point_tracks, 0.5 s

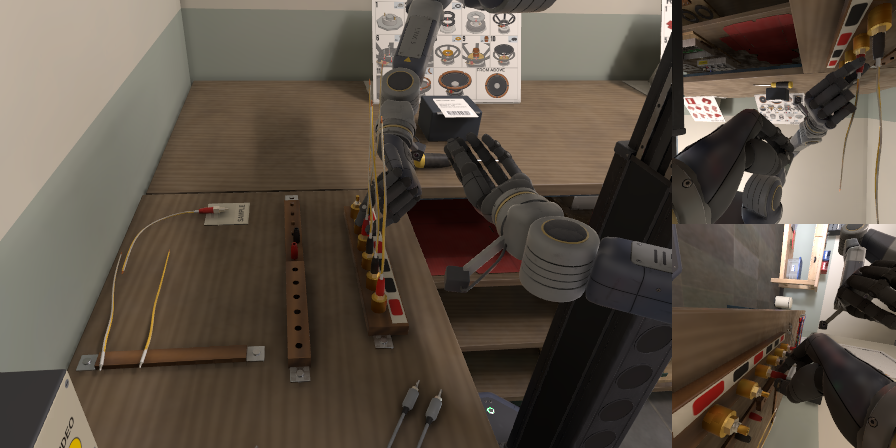R 49 -2 777, -65 76 -6, 60 46 -66, 0, tips 14 36 124, 16 57 125, 7 44 63, -10 42 56, -22 42 51. L 164 -103 695, -44 -82 37, -37 -21 -91, 0, tips 15 -41 123, 22 -51 126, 4 -50 125, -12 -51 122, -27 -53 109. Base. Camera 493, 3 -83 -56
0: (416.7, 163.2, 0.784)
1: (362.8, 218.7, 0.783)
2: (371.2, 224.7, 0.770)
3: (0.014, 0.036, 0.124)
4: (0.016, 0.057, 0.125)
5: (0.007, 0.044, 0.063)
6: (-0.010, 0.042, 0.056)
7: (-0.022, 0.042, 0.051)
10: (502.9, 219.6, 0.651)
11: (452.8, 146.1, 0.686)
12: (455.0, 151.0, 0.704)
13: (0.015, -0.041, 0.123)
14: (0.022, -0.051, 0.126)
15: (0.004, -0.050, 0.125)
16: (-0.012, -0.051, 0.122)
17: (-0.027, -0.053, 0.109)
base: (0.000, 0.000, 0.000)

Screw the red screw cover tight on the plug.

0: (379.8, 150.8, 0.814)
1: (356.8, 218.4, 0.781)
2: (374.3, 221.3, 0.776)
3: (0.014, 0.030, 0.124)
4: (0.015, 0.063, 0.126)
5: (0.007, 0.044, 0.064)
6: (-0.010, 0.041, 0.056)
10: (502.7, 219.4, 0.652)
11: (452.6, 146.0, 0.687)
12: (454.8, 150.9, 0.705)
13: (0.015, -0.044, 0.123)
14: (0.021, -0.048, 0.125)
15: (0.005, -0.049, 0.124)
